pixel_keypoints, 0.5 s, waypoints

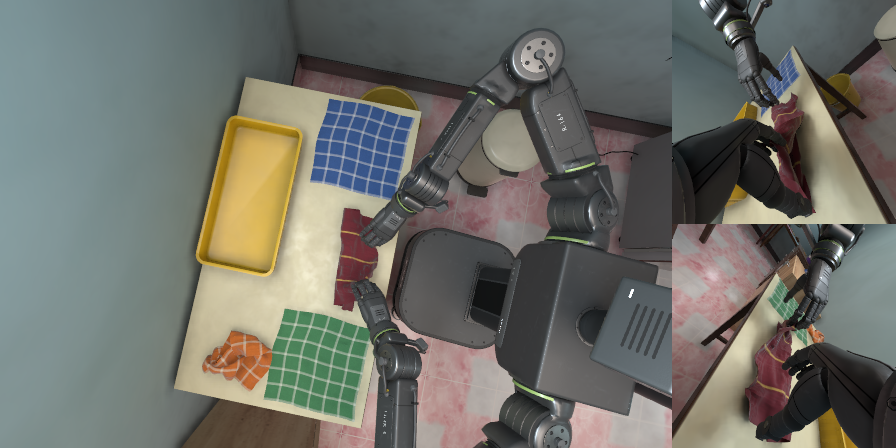R 108 9 929, -25 0 97, -47 87 -12, 70, tips 12 -2 105, 18 80 105, 4 80 105, -10 81 102, -22 78 90. L 79 190 914, -26 7 96, 13 99 -4, 70, tips 12 2 105, 18 -80 106, 4 -80 105, -11 -81 102, -23 -82 89. Base. Camera 995, 0 -8 -100

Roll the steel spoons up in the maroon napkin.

R539502479547486483514516488t500500500i500500500m500500500r500500500l499503499 L533615480537632485510588486t500500500i500500500m500500500r500500500l500501500 B500500500
